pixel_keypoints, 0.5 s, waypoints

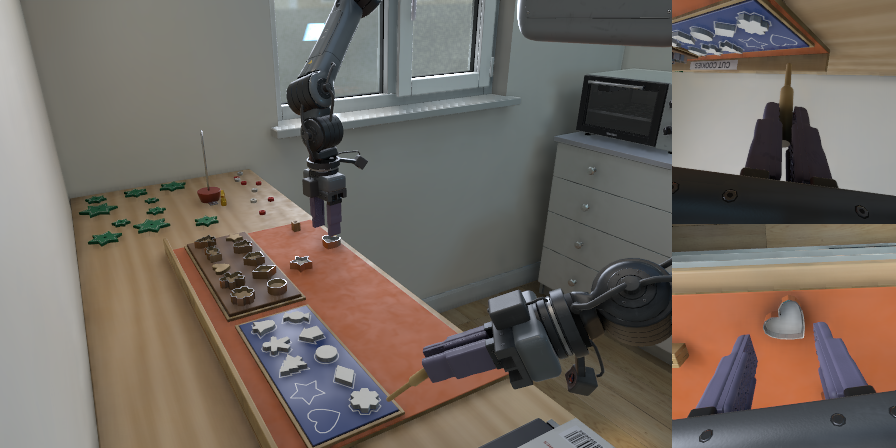R -22 3 1131, 3 92 39, 59 30 -75, 50. L 113 154 573, -85 38 36, -21 38 -90, 11. Base. Camera 499, -3 -92 -39

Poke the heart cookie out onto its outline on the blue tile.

R490426504483496504501511502 L706656500599712509600696492 B500500500
